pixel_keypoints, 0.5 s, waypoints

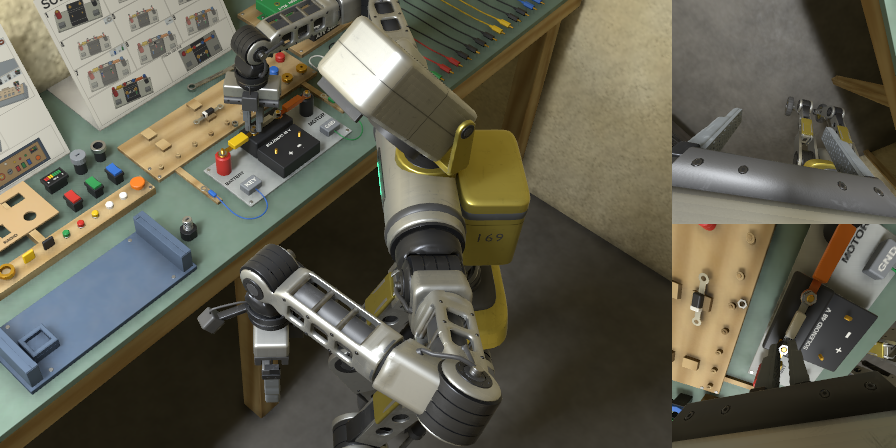R -171 -208 1920, -4 65 76, 100 8 -2, 12. L -93 198 1350, -4 64 76, -5 -77 64, 110. Base. Camera 2279, 4 -64 -76

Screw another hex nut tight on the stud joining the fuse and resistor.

R416285500406349500429351500
